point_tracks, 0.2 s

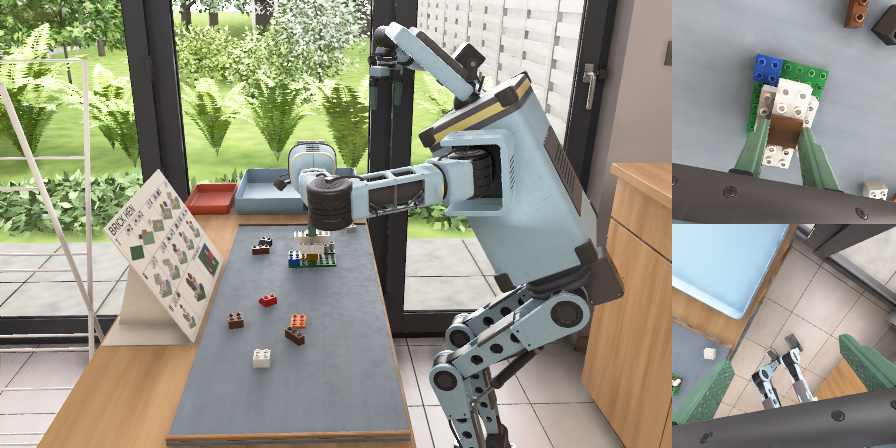R 165 -399 1941, 0 93 36, 70 -26 66, 110. L -65 14 1576, -1 93 36, -7 -36 93, 31. Base. Camera 1446, 0 -93 -36
0: (385.9, 65.1, 1.897)
1: (371.9, 104.9, 1.897)
2: (397.3, 100.1, 1.984)
10: (310.5, 185.4, 1.532)
11: (310.5, 224.7, 1.599)
12: (311.2, 231.7, 1.552)
base: (0.000, 0.000, 0.000)

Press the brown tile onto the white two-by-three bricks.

0: (385.7, 65.2, 1.897)
1: (371.7, 105.1, 1.898)
2: (397.1, 100.2, 1.984)
10: (310.3, 188.1, 1.535)
11: (310.7, 227.9, 1.598)
12: (311.2, 233.6, 1.559)
